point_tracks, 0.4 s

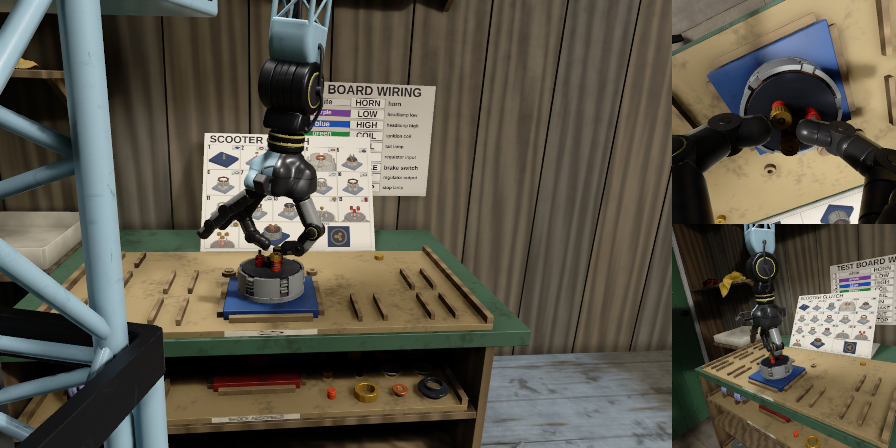R -106 45 866, -13 94 30, -94 -22 27, 20, tips 0 -23 158, 30 124 157, 0 21 160, -30 124 157. Camera 405, 4 -96 -28
0: (281.1, 182.2, 0.830)
1: (284.9, 251.5, 0.861)
2: (263.9, 246.2, 0.871)
3: (0.000, -0.023, 0.158)
4: (0.030, 0.124, 0.157)
5: (0.000, 0.021, 0.160)
6: (-0.030, 0.124, 0.157)

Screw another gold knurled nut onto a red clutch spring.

0: (281.2, 181.7, 0.839)
1: (284.2, 248.9, 0.877)
2: (264.0, 250.3, 0.853)
3: (0.000, -0.022, 0.158)
